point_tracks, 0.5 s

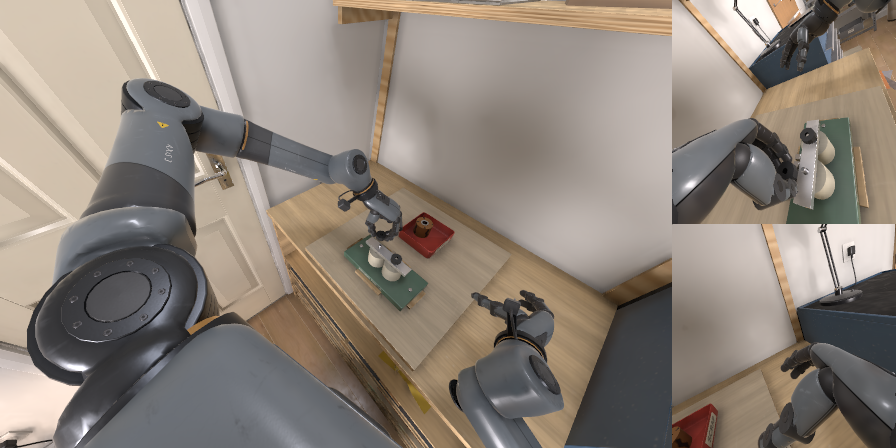R 363 163 488, 4 -20 98, 100 4 -4, 85, tips 17 -4 124, 28 97 125, 6 97 124, -13 40 67. L 128 28 637, -1 68 73, -98 -16 13, 21, tips 16 -28 124, 25 -66 125, 6 -64 124, -14 -43 57. Base. Camera 639, 0 -68 -73
0: (550.8, 336.1, 0.371)
1: (476.8, 296.6, 0.490)
2: (526.0, 299.2, 0.486)
3: (0.017, -0.004, 0.124)
4: (0.028, 0.097, 0.125)
5: (0.006, 0.097, 0.124)
6: (-0.013, 0.040, 0.067)
10: (387.8, 201.0, 0.549)
11: (372.9, 231.7, 0.640)
12: (387.4, 234.1, 0.634)
13: (0.016, -0.028, 0.124)
14: (0.025, -0.066, 0.125)
15: (0.006, -0.064, 0.124)
16: (-0.014, -0.043, 0.057)
base: (0.000, 0.000, 0.000)

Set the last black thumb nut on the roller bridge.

0: (551.0, 336.1, 0.371)
1: (476.9, 296.7, 0.490)
2: (526.2, 299.2, 0.486)
3: (0.017, -0.004, 0.123)
10: (387.8, 209.0, 0.546)
11: (375.6, 239.2, 0.635)
12: (384.6, 240.7, 0.631)
13: (0.018, -0.044, 0.119)
14: (0.024, -0.055, 0.122)
15: (0.006, -0.058, 0.122)
16: (-0.013, -0.042, 0.057)
